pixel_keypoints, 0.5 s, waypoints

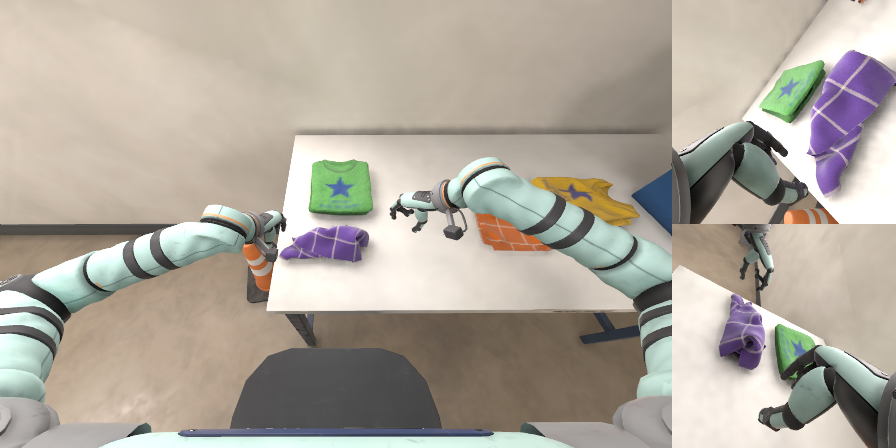R 165 -4 544, 0 57 82, -76 -53 37, 29, tips 13 11 104, 13 67 105, 6 37 62. L -146 33 574, 1 55 83, -29 80 -52, 26, tips 13 -13 104, 13 -66 105, 5 -37 62. Base. Head 0 48. Camera 565, 0 -58 -82

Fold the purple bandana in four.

R582443500577505498557487503t499499500i500500500m500500500 L440503588448548575452530568t500500500i500500500m499500500 B500500500
